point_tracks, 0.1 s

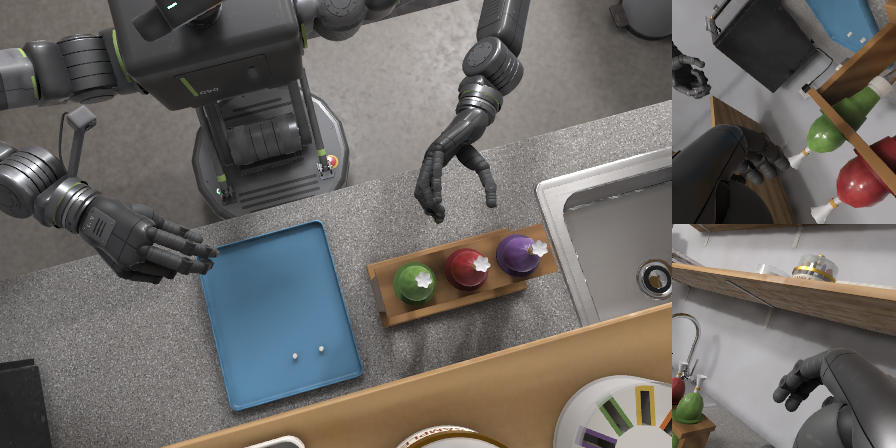R -177 31 680, 74 28 61, 49 40 -77, 39, tips 16 20 124, 23 74 125, 6 74 126, -10 40 66, -21 39 60. L 188 -25 773, 25 94 -25, 97 -26 -2, 64, tips 15 -7 124, 21 -86 125, 4 -86 125, -13 -87 121, -27 -88 109. Base. Camera 1913, -1 -17 -99
0: (104.6, 220.7, 0.606)
1: (191.9, 237.1, 0.702)
2: (205.1, 256.9, 0.657)
3: (0.016, 0.020, 0.124)
4: (0.023, 0.074, 0.125)
5: (0.006, 0.074, 0.126)
6: (-0.010, 0.040, 0.066)
7: (-0.021, 0.039, 0.060)
10: (438.8, 132.8, 0.803)
11: (490.7, 198.3, 0.772)
12: (435.2, 213.2, 0.774)
13: (0.015, -0.007, 0.124)
14: (0.021, -0.086, 0.125)
15: (0.004, -0.086, 0.125)
16: (-0.013, -0.087, 0.121)
17: (-0.027, -0.088, 0.109)
base: (0.000, 0.000, 0.000)

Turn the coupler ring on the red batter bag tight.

done
